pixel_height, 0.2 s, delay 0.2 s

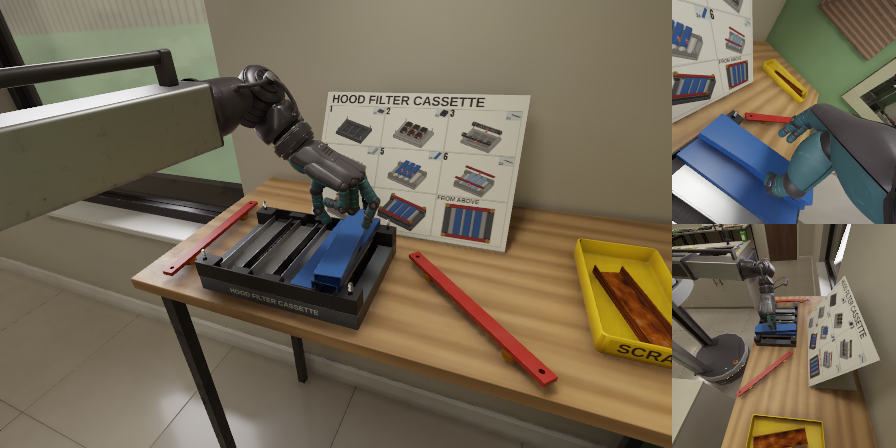R -1 294 526, 6 100 -1, 95 -6 -31, 56, tips 15 12 122, 24 83 123, 6 83 123, -8 32 78, -19 32 71. Base. Camera 425, -3 50 86, 100 6 0

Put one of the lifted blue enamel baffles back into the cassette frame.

R345229107500500500501t500501500i500500500m500499500r500500500l500500501 B500500500
